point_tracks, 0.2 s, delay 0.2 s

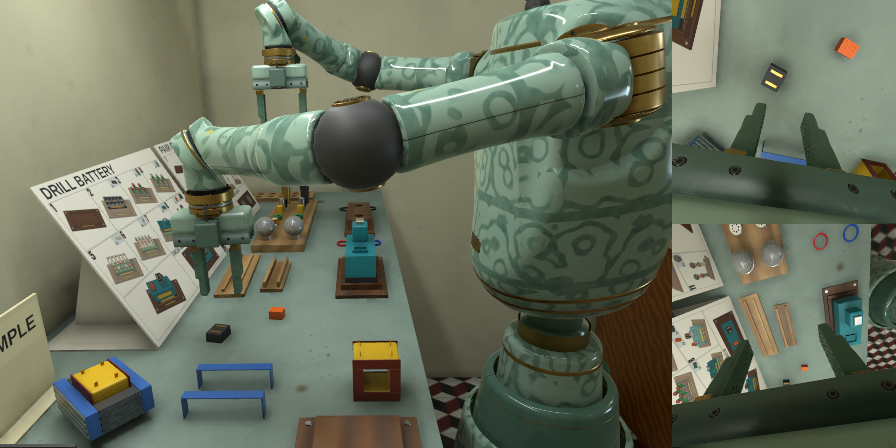R -113 -215 1038, 4 96 29, 100 -2 -5, 73. L -177 95 744, 5 96 29, 100 -5 0, 40. Base. Camera 1198, -3 -96 -29
0: (278.7, 64.3, 1.004)
1: (261.2, 123.6, 1.041)
2: (304.0, 122.2, 1.036)
10: (210.7, 209.6, 0.709)
11: (239.7, 283.7, 0.744)
12: (201.0, 285.5, 0.744)
base: (0.000, 0.000, 0.000)

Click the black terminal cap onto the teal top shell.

0: (278.8, 64.3, 1.003)
1: (261.3, 123.6, 1.041)
2: (304.1, 122.2, 1.036)
10: (205.2, 222.7, 0.738)
11: (231.2, 295.6, 0.766)
12: (197.3, 293.1, 0.780)
